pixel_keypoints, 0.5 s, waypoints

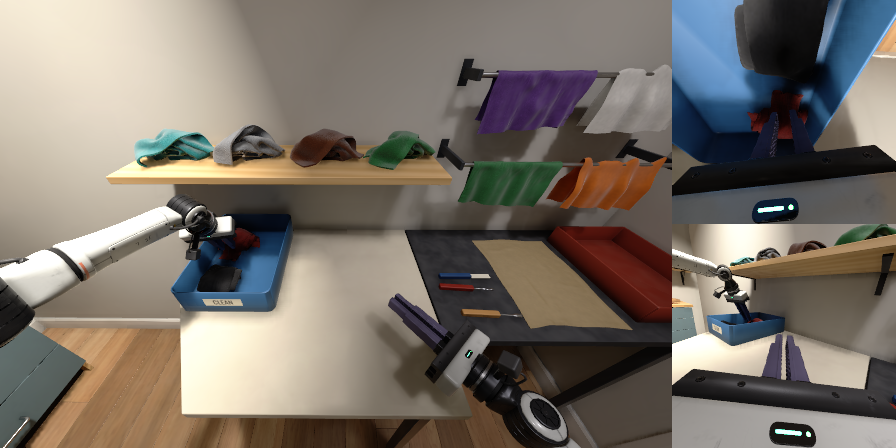R 136 175 499, -63 -48 61, 77 -33 54, 7. L -359 69 740, -10 38 92, -98 13 -16, 22. Base. Head 0 38. Camera 576, 0 -79 -61

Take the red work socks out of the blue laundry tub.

R609681500555621496564610504 L376509484385530486398527486
